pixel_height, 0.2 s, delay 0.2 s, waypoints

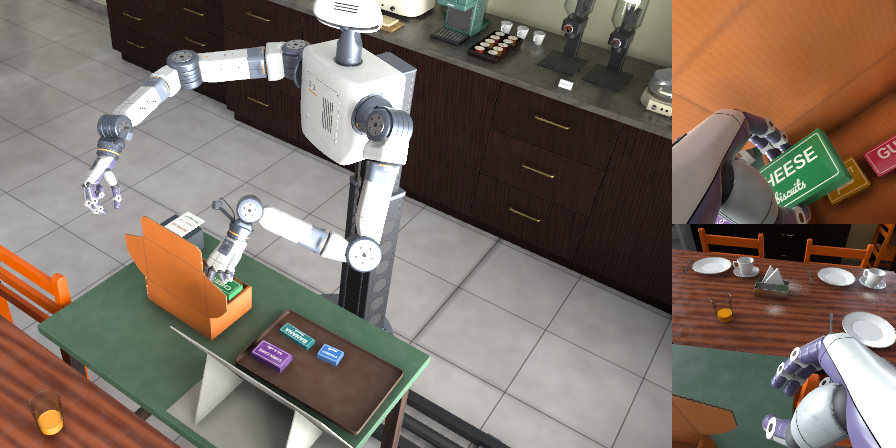R -534 1182 1524, 36 85 -39, -73 0 -68, 26, tips 15 26 125, 24 67 125, 6 67 125, -10 40 66, -21 39 60. L -224 1319 1400, 0 100 -1, 59 0 81, 50, tips 15 -13 124, 24 -78 125, 6 -78 126, -10 -43 56, -22 -41 51. Base. Camera 1445, 4 62 79, 100 -7 0

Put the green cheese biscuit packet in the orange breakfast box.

R108206264499501500501t500500500i500500500m500500500r500500500l500500500 L199271122501500501486t501485498i499507499m500508499r500500500l501501500 B500500500
